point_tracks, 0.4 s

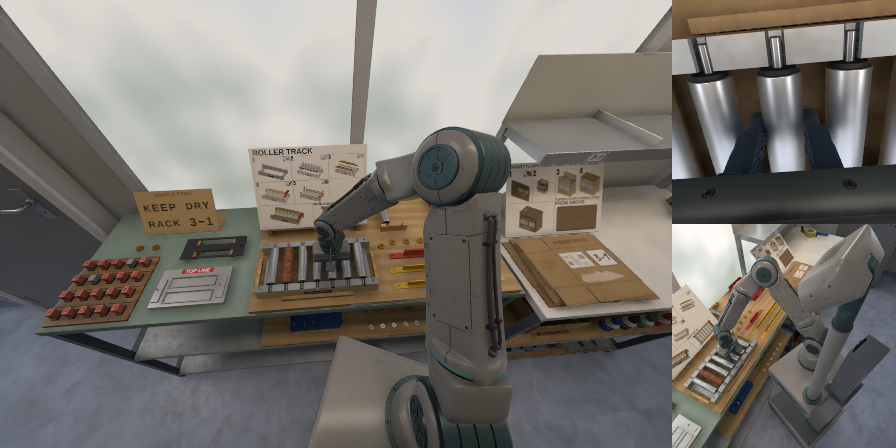R -15 149 765, 0 67 74, -100 6 -5, 31. Base. Head 18 48. Camera 734, 0 -67 -74
0: (330.2, 245.5, 0.676)
1: (338.2, 266.0, 0.766)
2: (323.3, 267.0, 0.763)
base: (0.000, 0.000, 0.000)
head: (0.314, 0.837)

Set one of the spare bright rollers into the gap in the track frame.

0: (330.2, 246.4, 0.678)
1: (333.7, 266.9, 0.768)
2: (327.8, 267.3, 0.767)
